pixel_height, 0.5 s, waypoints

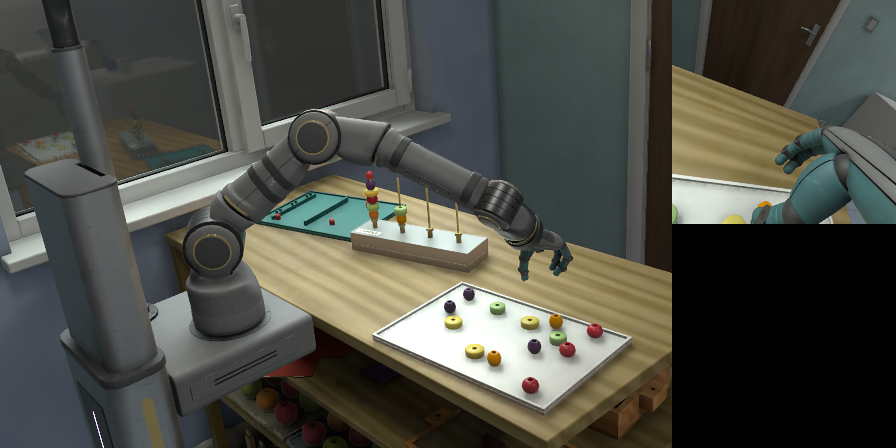R 291 626 1237, -7 95 30, 97 -1 25, 45, tips 13 10 105, 20 68 105, 6 68 105. Base. Camera 746, -5 37 93, 99 12 0

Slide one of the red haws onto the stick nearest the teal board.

R570334055499518501501t500499500i500500500m500500500 B500500500
